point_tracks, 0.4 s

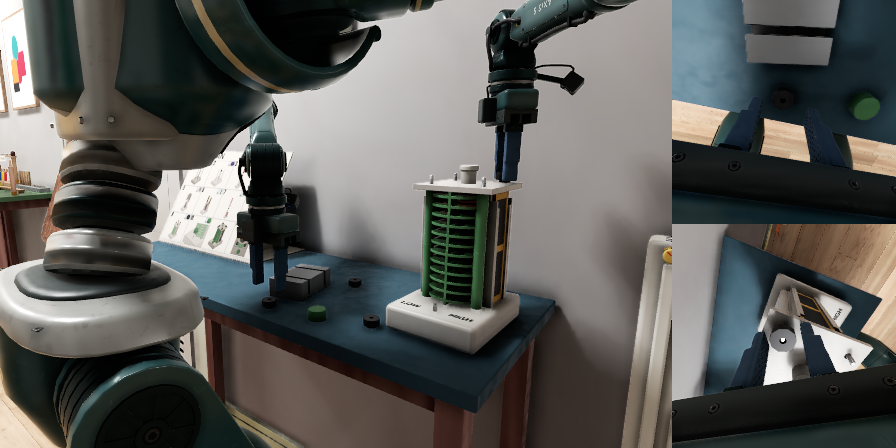R 269 -82 675, 0 98 18, -10 18 -98, 35. L -119 100 758, 0 98 17, 79 10 -60, 46. Base. Camera 285, 0 -98 -18
0: (510.0, 92.7, 0.654)
1: (499.7, 170.3, 0.703)
2: (509.8, 172.4, 0.648)
10: (265.9, 212.4, 0.737)
11: (281.3, 282.5, 0.738)
12: (255.5, 275.7, 0.778)
base: (0.000, 0.000, 0.000)

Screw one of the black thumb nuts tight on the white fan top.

0: (509.9, 93.0, 0.655)
1: (487.3, 170.8, 0.694)
2: (522.6, 172.1, 0.658)
10: (266.0, 212.5, 0.737)
11: (281.4, 282.7, 0.738)
12: (255.6, 275.8, 0.778)
